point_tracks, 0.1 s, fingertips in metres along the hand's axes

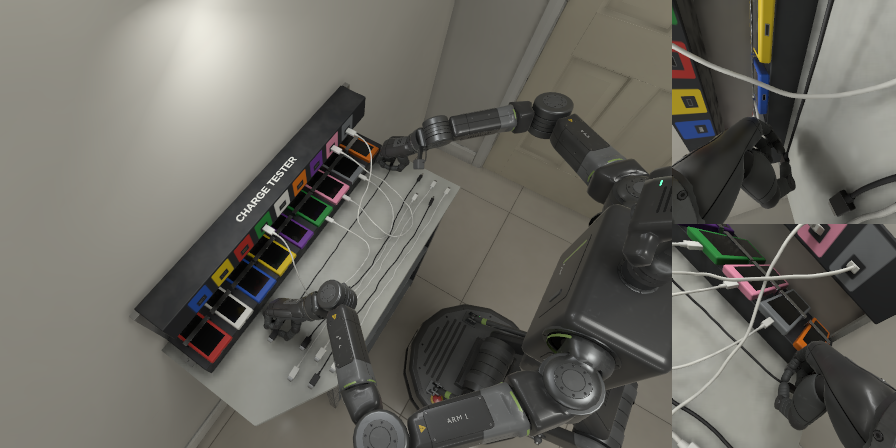R 169 -171 1246, 1 48 88, -94 -31 18, 0, tips 18 39 106, 19 54 108, 7 45 63, -10 43 56, -22 41 51. L -154 277 1004, -40 85 35, 82 50 -29, 4, tips 17 -33 106, 18 -60 108, 6 -45 63, -10 -43 55, -22 -42 51. Base. Camera 1049, -1 -48 -88
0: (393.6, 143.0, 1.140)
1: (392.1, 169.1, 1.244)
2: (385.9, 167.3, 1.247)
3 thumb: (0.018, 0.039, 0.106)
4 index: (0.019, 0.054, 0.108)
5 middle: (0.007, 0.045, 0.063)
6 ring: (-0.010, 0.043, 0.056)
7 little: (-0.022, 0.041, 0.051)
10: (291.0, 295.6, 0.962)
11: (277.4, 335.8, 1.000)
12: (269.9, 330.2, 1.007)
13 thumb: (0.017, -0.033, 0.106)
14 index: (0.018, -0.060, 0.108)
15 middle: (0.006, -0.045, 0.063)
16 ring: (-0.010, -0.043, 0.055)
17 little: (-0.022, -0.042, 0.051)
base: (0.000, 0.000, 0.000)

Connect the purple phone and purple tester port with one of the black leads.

0: (402.3, 146.8, 1.130)
1: (400.1, 172.8, 1.234)
2: (393.9, 171.0, 1.237)
3 thumb: (0.018, 0.042, 0.104)
4 index: (0.020, 0.049, 0.105)
5 middle: (0.007, 0.044, 0.064)
6 ring: (-0.010, 0.042, 0.057)
7 little: (-0.021, 0.041, 0.052)
10: (299.0, 300.3, 0.954)
11: (284.3, 340.2, 0.993)
12: (278.1, 335.5, 0.998)
13 thumb: (0.018, -0.038, 0.104)
14 index: (0.018, -0.055, 0.106)
16 ring: (-0.010, -0.044, 0.055)
17 little: (-0.021, -0.042, 0.051)
